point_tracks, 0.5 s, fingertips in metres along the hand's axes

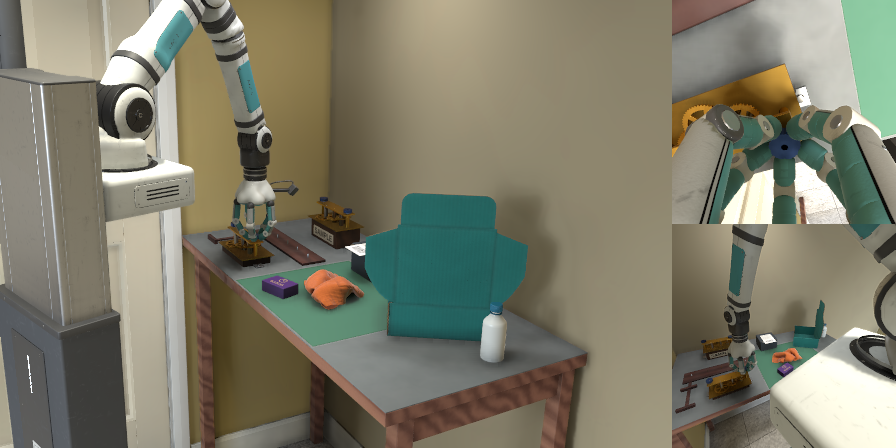R -210 27 1889, -3 96 29, -69 19 -69, 20, tips 0 -17 146, 17 -6 145, 11 15 146, -10 15 146, -16 -5 146. Camera 663, 2 -96 -29
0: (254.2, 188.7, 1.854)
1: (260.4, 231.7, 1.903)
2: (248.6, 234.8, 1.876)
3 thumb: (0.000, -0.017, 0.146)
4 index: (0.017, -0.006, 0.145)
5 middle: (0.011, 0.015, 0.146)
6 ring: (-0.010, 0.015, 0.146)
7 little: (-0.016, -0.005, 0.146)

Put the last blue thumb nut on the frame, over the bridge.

0: (254.2, 189.6, 1.856)
1: (258.5, 233.5, 1.898)
2: (250.5, 235.2, 1.882)
3 thumb: (0.001, -0.008, 0.141)
4 index: (0.010, -0.003, 0.142)
5 middle: (0.005, 0.006, 0.140)
6 ring: (-0.007, 0.006, 0.142)
7 little: (-0.008, -0.002, 0.142)
